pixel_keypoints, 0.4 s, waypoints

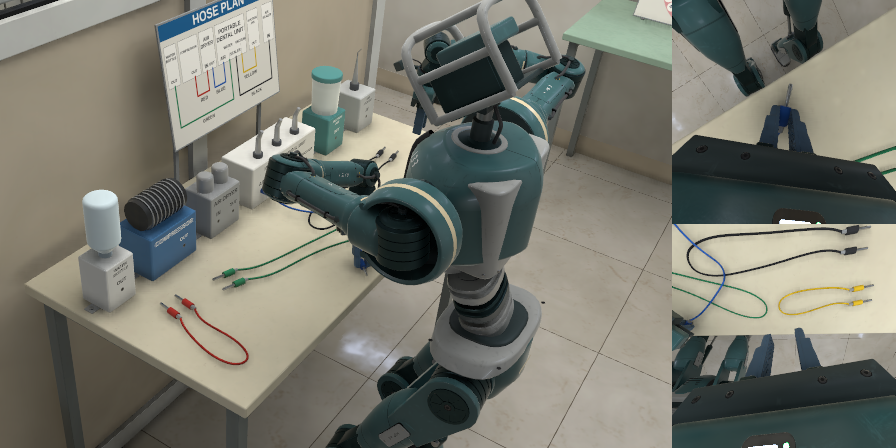R 206 -242 2027, -14 80 59, 35 -52 78, 31. L 61 87 1902, 1 96 27, -97 8 -25, 14. Base. Camera 1977, 8 -81 -57

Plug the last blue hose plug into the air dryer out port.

R592287500 L524461492517536493526536491 B500500500
